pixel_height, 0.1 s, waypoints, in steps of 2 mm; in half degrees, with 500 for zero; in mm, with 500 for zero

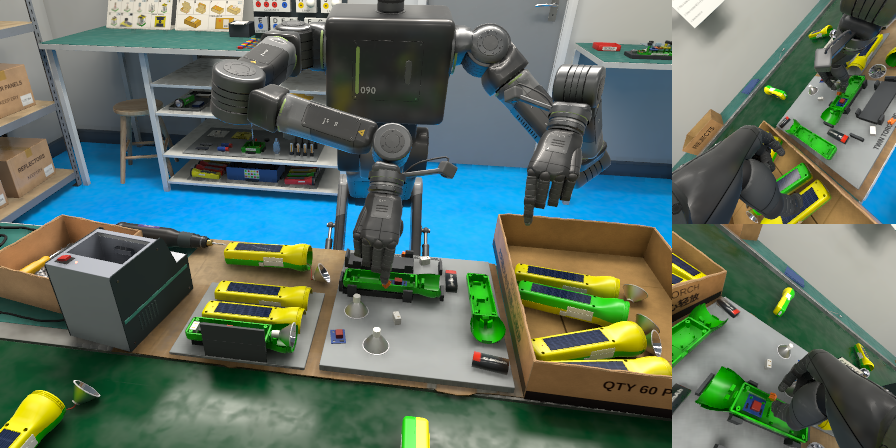R 91 506 713, 1 100 -1, -24 0 -97, 6, tips 15 32 125, 16 61 126, 6 44 71, -10 41 63, -22 39 57. L 349 404 762, 0 100 0, 51 0 86, 39, tips 15 -10 124, 15 -83 125, 6 -44 74, -10 -40 66, -22 -39 60. Camera 1322, 0 50 87, 100 -1 0

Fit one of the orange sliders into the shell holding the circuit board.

R385269410501500501499t500501500i500500500m500500502r500499503l501500502 L532208459500500500499t500501500i500500500m500500500r500500500l500500500
